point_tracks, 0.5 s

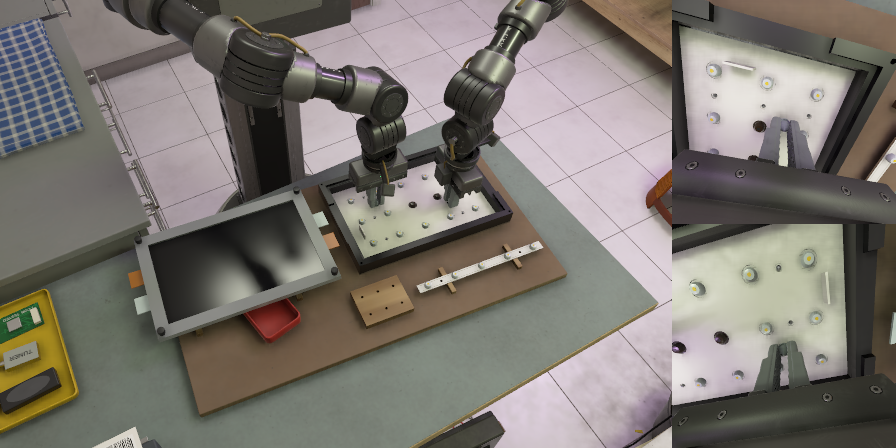R 86 -52 1286, 1 59 81, -93 31 -22, 11. L 247 -54 1283, 1 59 81, 37 75 -55, 11. Base. Camera 1053, -1 -59 -81
0: (377.8, 161.0, 1.189)
1: (381.5, 196.6, 1.289)
2: (368.5, 200.9, 1.282)
10: (459.0, 159.8, 1.186)
11: (453.8, 202.8, 1.274)
12: (446.9, 192.5, 1.291)
base: (0.000, 0.000, 0.000)

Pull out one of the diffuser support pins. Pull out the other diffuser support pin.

0: (377.8, 160.1, 1.187)
1: (379.5, 196.6, 1.286)
2: (370.8, 199.4, 1.281)
10: (459.2, 159.7, 1.185)
11: (452.7, 201.0, 1.276)
12: (448.1, 194.0, 1.288)
